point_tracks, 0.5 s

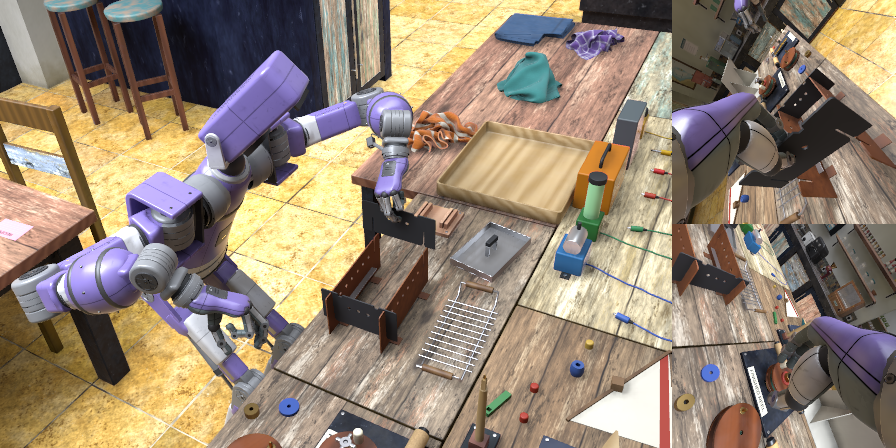R -176 226 1247, 23 92 33, 97 -25 3, 42, tips 15 18 125, 24 75 126, 6 75 125, -10 40 66. L 146 -18 1595, 33 86 39, 46 -51 73, 0, tips 15 -38 124, 25 -50 125, 9 -51 125, -10 -35 65. Base. Camera 1153, -8 -80 -60
0: (223.2, 286.5, 1.208)
1: (225.3, 347.1, 1.247)
2: (257.2, 338.7, 1.248)
3: (0.015, 0.018, 0.125)
4: (0.024, 0.075, 0.126)
5: (0.006, 0.075, 0.125)
6: (-0.010, 0.040, 0.066)
10: (380.8, 171.1, 1.548)
11: (397.3, 213.4, 1.602)
12: (394.0, 217.5, 1.588)
13: (0.015, -0.038, 0.124)
14: (0.025, -0.050, 0.125)
15: (0.009, -0.051, 0.125)
16: (-0.010, -0.035, 0.065)
base: (0.000, 0.000, 0.000)

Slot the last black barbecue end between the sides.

0: (223.1, 286.4, 1.208)
1: (225.1, 347.0, 1.247)
2: (257.2, 338.6, 1.248)
3: (0.015, 0.017, 0.124)
4: (0.024, 0.075, 0.125)
5: (0.007, 0.076, 0.126)
10: (380.1, 174.3, 1.550)
11: (396.5, 216.6, 1.604)
12: (393.2, 220.8, 1.590)
13: (0.018, -0.060, 0.114)
14: (0.020, -0.038, 0.119)
15: (0.005, -0.041, 0.118)
16: (-0.010, -0.036, 0.064)
